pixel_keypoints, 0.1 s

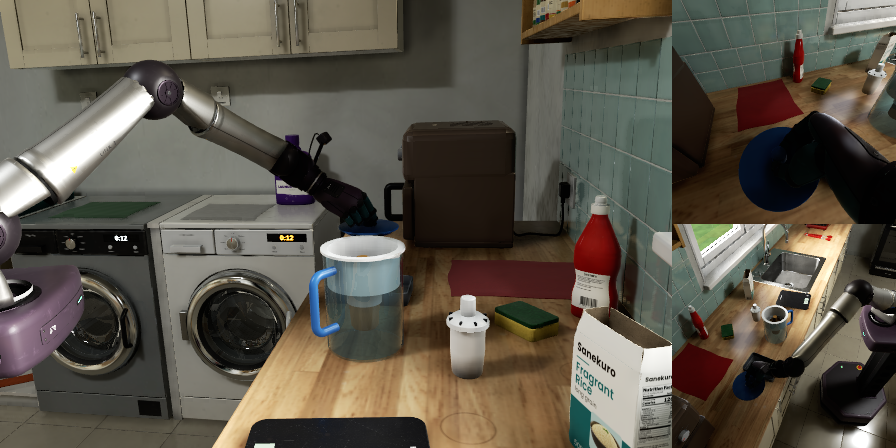R 70 -9 1315, 49 62 61, 70 14 -70, 10, tips 15 28 124, 15 63 125, 6 45 63, -10 42 56, -22 42 51. Base. Camera 438, -4 -97 -24

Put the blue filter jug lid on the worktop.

R507476533527523531534525537t502520494i503480493m500500500r500500500l501499501
